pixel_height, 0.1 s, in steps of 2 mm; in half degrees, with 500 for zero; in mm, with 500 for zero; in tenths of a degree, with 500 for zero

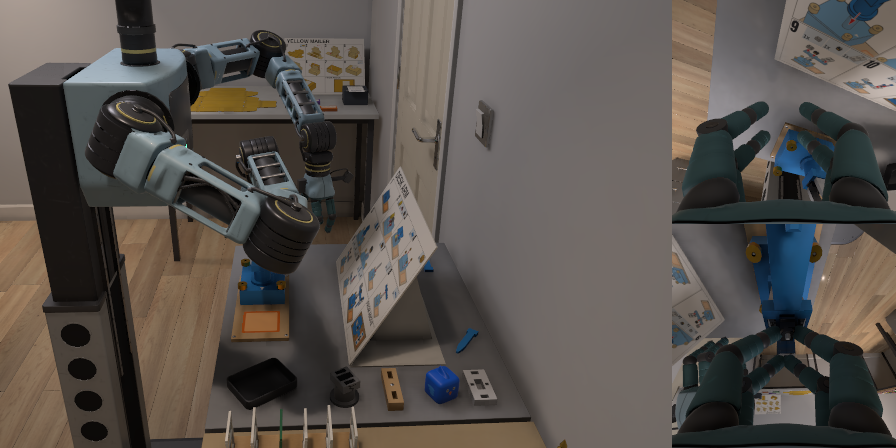R -152 581 1221, -6 88 48, -100 -2 -8, 9, tips 18 -9 130, 19 16 131, -19 6 130, -19 -6 130. L -33 641 1343, 0 100 0, 41 0 -91, 31, tips 18 24 131, 19 -24 131, -19 -24 131, -19 24 131. Base. Camera 1572, 1 43 90, 100 -2 0

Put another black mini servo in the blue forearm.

R261222495500500500506t500496500i500504500m500504500r500496500 L316223465500500500499t500499500i500500500m500500500r500499500 B500500500
